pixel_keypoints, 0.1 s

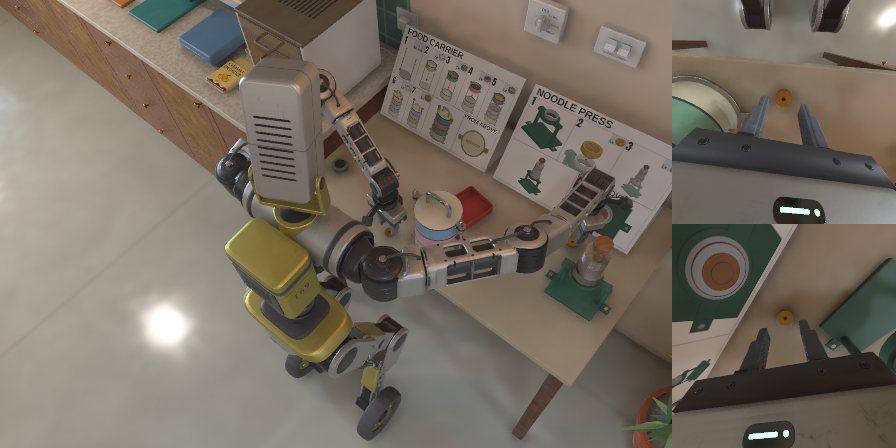R 635 20 1415, 14 53 83, 11 83 -55, 42. L 150 5 1528, 14 53 83, -61 -62 50, 42. Base. Camera 1341, -14 -54 -83

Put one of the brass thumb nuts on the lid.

R748477509733499509742528509 L549466500 B500500500
